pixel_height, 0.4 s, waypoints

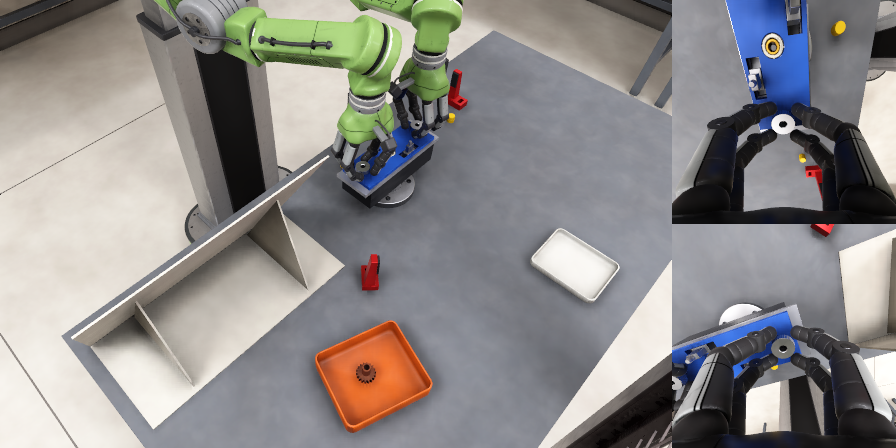R 53 707 672, 0 100 0, -89 0 -46, 14, tips 18 -15 146, 18 15 146, -18 15 146, -18 -15 146. L 166 707 787, 0 100 0, -59 0 81, 15, tips 18 15 146, 18 -16 146, -18 -16 146, -18 16 146. Base. Camera 828, 0 80 60, 100 -1 0

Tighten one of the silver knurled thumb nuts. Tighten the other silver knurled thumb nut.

R361165122500423500499i500501500m500500500r500499500 L417123122500423499500t500500500i500500500m500500500r500500500 B500500500
